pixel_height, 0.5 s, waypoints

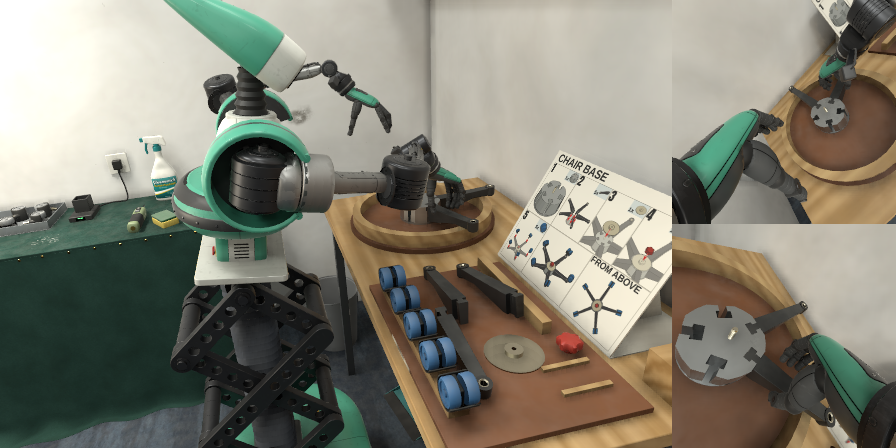R 256 556 1281, 1 100 -5, 82 2 57, 49, tips 15 15 124, 21 78 125, 4 79 125, -13 79 122, -28 81 109. L 69 365 1480, 1 100 0, -100 1 9, 96, tips 15 12 123, 21 -106 124, 4 -106 125, -13 -107 122, -28 -104 102. Base. Camera 637, -4 41 91, 100 9 0

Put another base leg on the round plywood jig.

R443166210500501500501t500500500i500500500m500500500r500500500l500500500 L368130272 B500500500
